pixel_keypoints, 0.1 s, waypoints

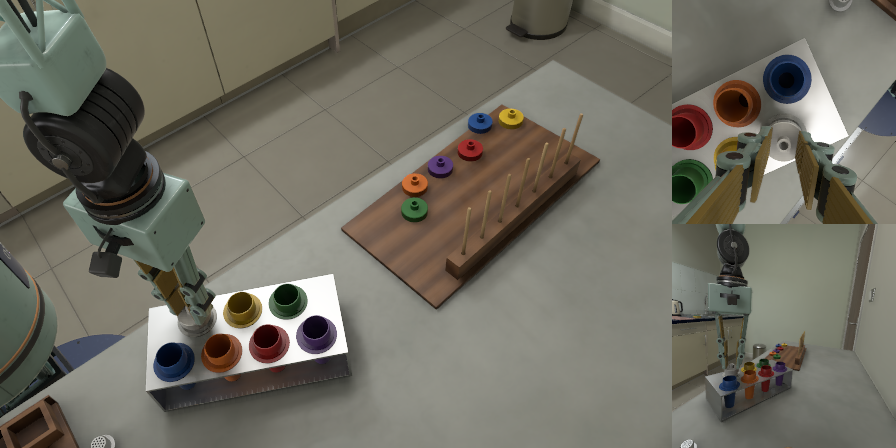R -209 110 829, 9 61 79, -91 -28 32, 29. Base. Camera 1633, -9 -61 -79

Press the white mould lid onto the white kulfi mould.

R323538491364619492336603492 B500500500
